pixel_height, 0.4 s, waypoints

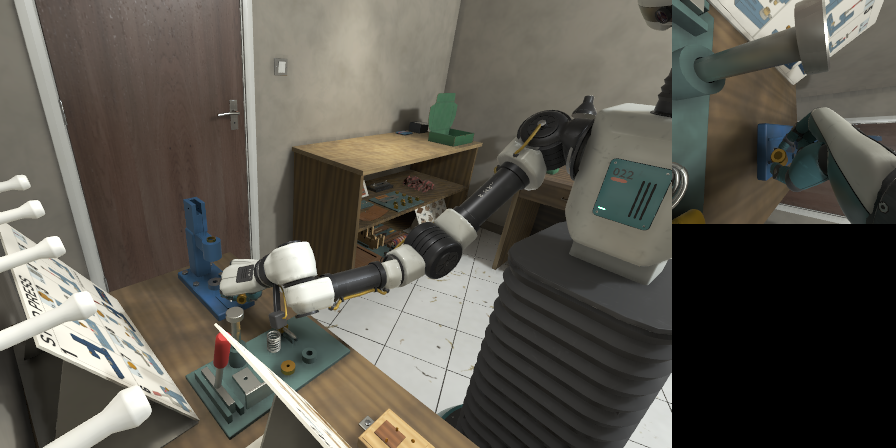R -181 503 651, -12 81 58, -99 -9 -8, 10, tips 15 29 124, 15 63 125, 6 45 63, -10 42 56, -22 41 51. Base. Camera 559, 3 42 90, 100 -7 0

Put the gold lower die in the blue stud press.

R239288061473518517490t501513497i502488496m500500500r500500500l500500500 B500500500
